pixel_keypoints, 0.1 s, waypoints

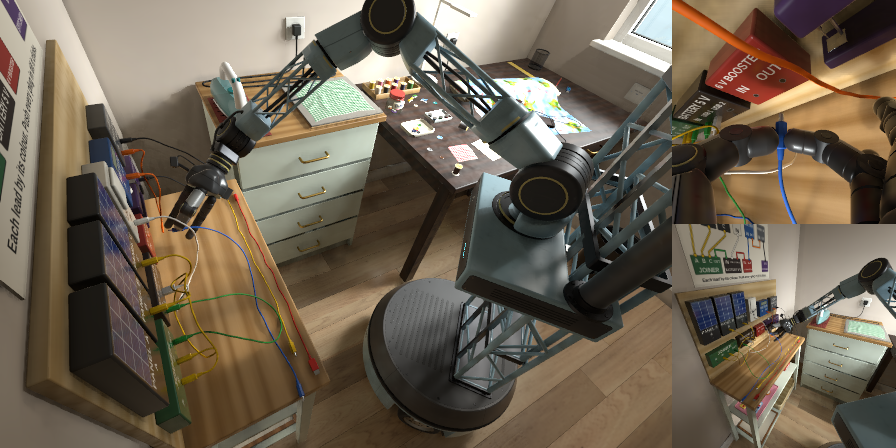R -393 10 819, -46 87 -19, -38 0 93, 4, tips 0 -17 158, 30 94 176, 0 10 161, -30 94 176. Base. Camera 1519, 10 -66 -75

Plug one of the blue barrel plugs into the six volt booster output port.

R363446495336506499337506491t500507496i500499501m500489494r500500500 B500500500
